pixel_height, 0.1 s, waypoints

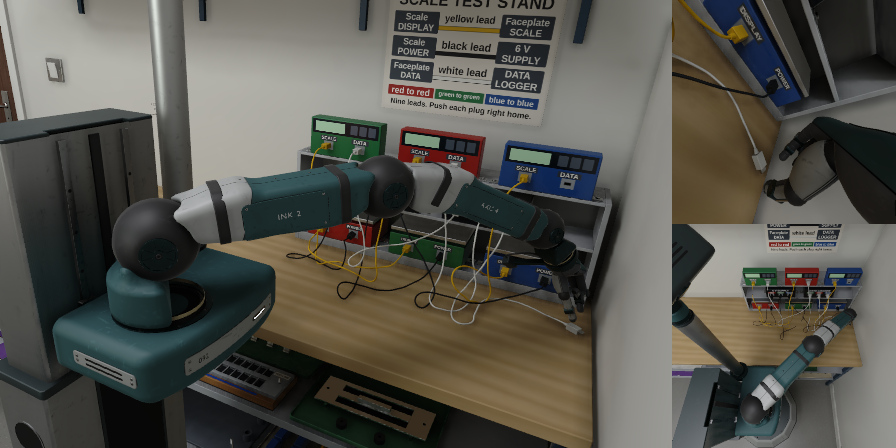R 534 525 888, 30 92 -27, 67 0 74, 20, tips 15 23 124, 15 72 125, 6 43 74. Base. Camera 584, 2 37 93, 100 -5 0

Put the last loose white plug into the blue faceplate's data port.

R573318037500499499499t500500500i500500500m500500500 B500500500
